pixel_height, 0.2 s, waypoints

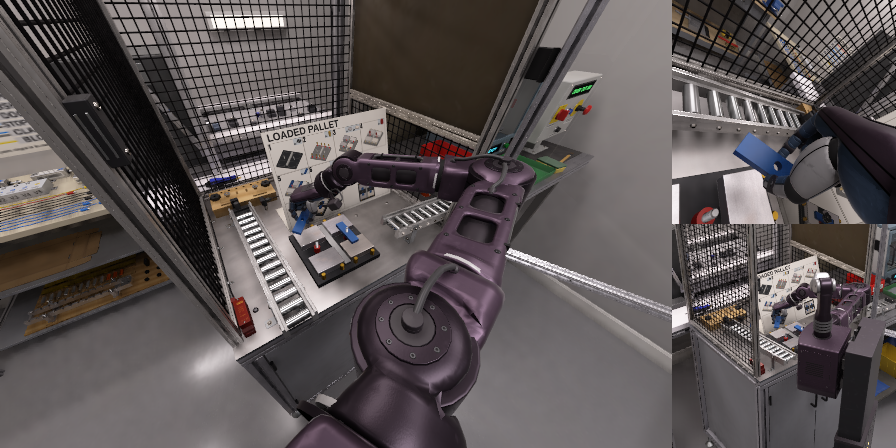R -93 399 448, -14 99 3, -96 -15 23, 11, tips 13 22 104, 13 53 105, 5 38 53, -8 36 47, -19 35 43. Base. Head -60 43. Camera 515, 0 68 73, 100 1 0

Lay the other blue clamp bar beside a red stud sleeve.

R300218117500500499489t501514496i502487496m500500500r500500500l500500501 B478494494
